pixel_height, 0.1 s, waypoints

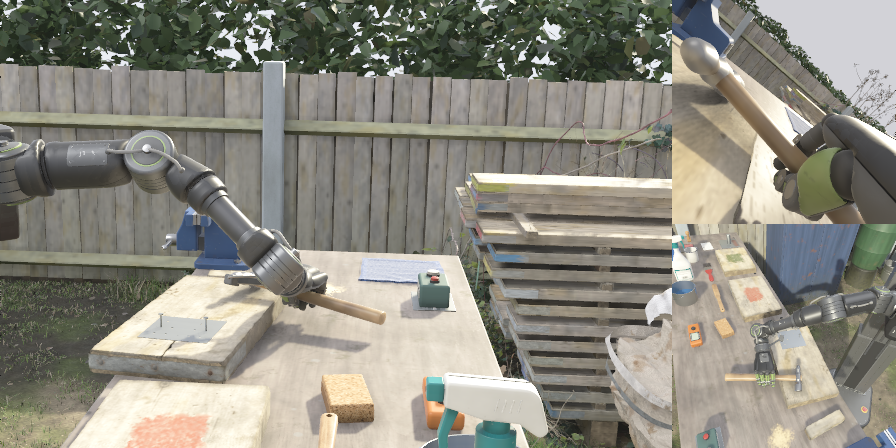R -62 505 1542, 6 90 43, 28 -43 86, 0, tips 18 51 107, 24 69 114, 5 51 111, -11 62 111, -27 64 99. Camera 537, 1 22 98, 100 -3 0

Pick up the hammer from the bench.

R296302034499500500500t503522487i500484496m500489495r500495498l500496500
